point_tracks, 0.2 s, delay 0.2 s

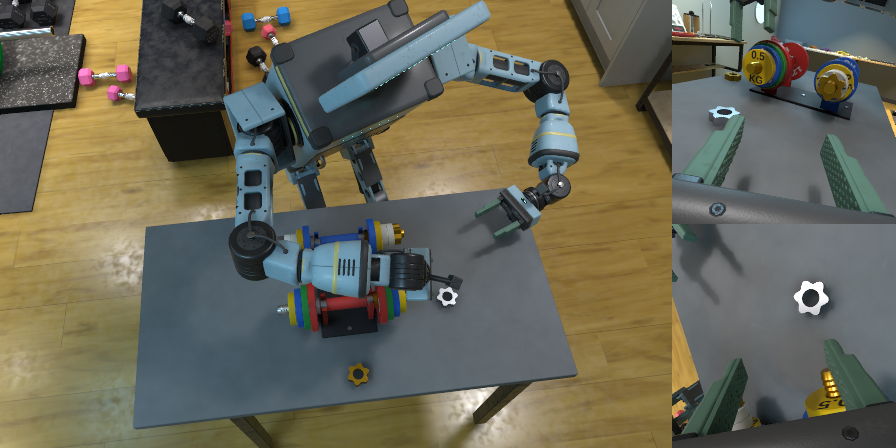R 214 122 1293, 36 13 92, 0 99 -14, 66. L 394 -1 1442, -88 44 -20, -48 -73 50, 66. Base. Camera 2151, -2 -49 -87
0: (415.4, 273.0, 1.182)
1: (426.9, 257.0, 1.299)
2: (427.6, 294.2, 1.287)
10: (525.1, 202.7, 1.467)
11: (477.5, 210.8, 1.464)
12: (497.9, 234.9, 1.421)
base: (0.000, 0.000, 0.000)

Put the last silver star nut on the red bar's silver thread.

0: (446.8, 265.5, 1.217)
1: (443.8, 262.2, 1.343)
2: (448.0, 297.2, 1.312)
